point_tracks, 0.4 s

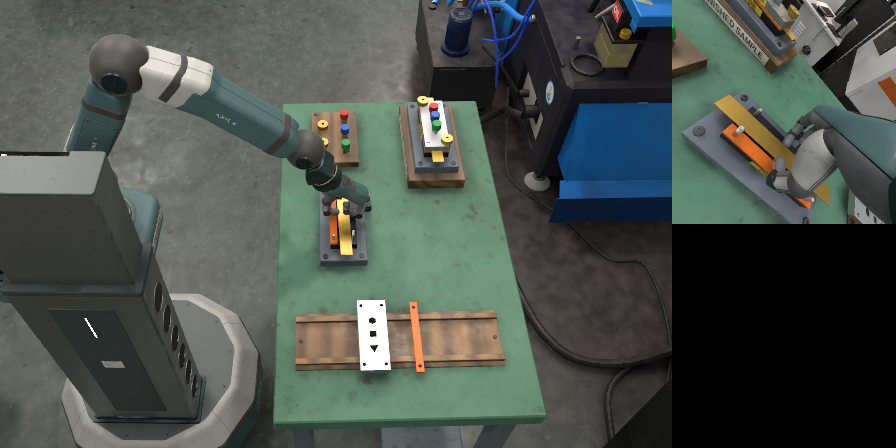R 16 -15 1430, -17 63 76, 98 6 17, 10, tips 18 29 107, 18 63 108, 6 44 67. Base. Camera 1171, 1 -60 -80
0: (353.4, 178.3, 1.340)
1: (335.8, 215.7, 1.428)
2: (349.3, 216.6, 1.433)
3: (0.018, 0.029, 0.107)
4: (0.018, 0.063, 0.108)
5: (0.006, 0.044, 0.067)
base: (0.000, 0.000, 0.000)

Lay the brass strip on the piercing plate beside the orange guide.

0: (353.1, 178.7, 1.341)
1: (334.8, 216.3, 1.429)
2: (350.3, 217.2, 1.435)
3: (0.018, 0.025, 0.108)
4: (0.018, 0.067, 0.109)
